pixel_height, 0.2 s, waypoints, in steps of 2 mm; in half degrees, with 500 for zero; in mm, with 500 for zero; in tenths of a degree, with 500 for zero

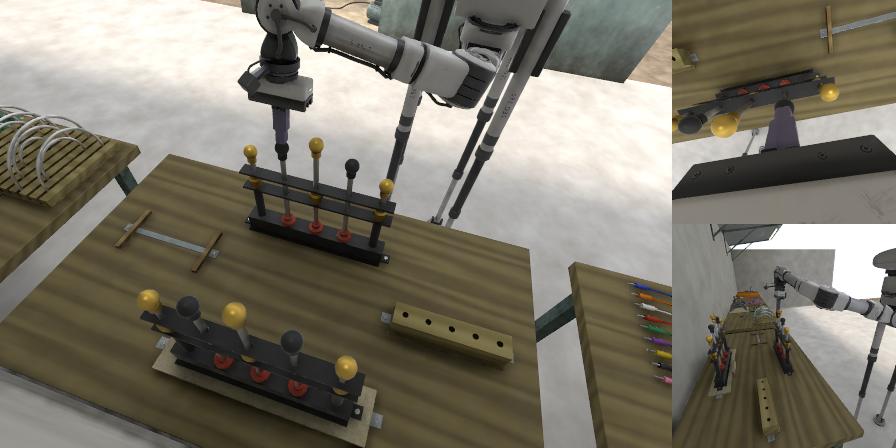R -89 420 559, -4 99 -13, -96 0 28, 0. Base. Camera 1556, 4 78 62, 100 -5 0

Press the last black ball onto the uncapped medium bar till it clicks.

R281144559501500498501 B500500500
